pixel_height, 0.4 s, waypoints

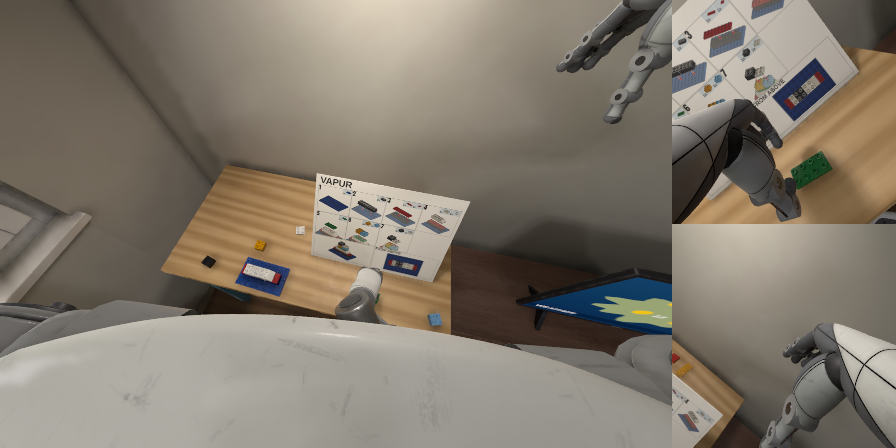R 359 191 328, 1 100 -1, 10 1 100, 104, tips 9 -10 133, 25 112 135, 7 113 135, -11 113 131. L 94 700 152, -1 100 1, -37 0 -93, 27, tips 15 -20 122, 17 -81 123, 7 -47 80, -11 -43 71. Base. Head 6 60. Camera 765, 0 88 48, 100 0 0

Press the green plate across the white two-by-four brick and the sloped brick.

R588084574500500500500 L370291049500501499501t500500500m500500500r500500500 B500500500
